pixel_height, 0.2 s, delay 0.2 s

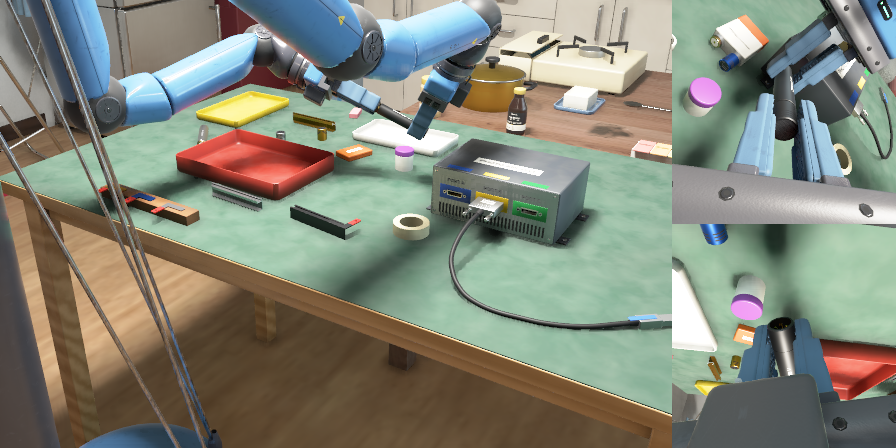R 145 435 1249, -35 90 28, -33 16 -93, 19. L 61 399 1273, 88 41 -24, -3 -47 -88, 19. Base. Camera 541, 0 45 89, 100 0 0

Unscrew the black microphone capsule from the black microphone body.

R419126105500500500481 L371103141507503497513 B500500500
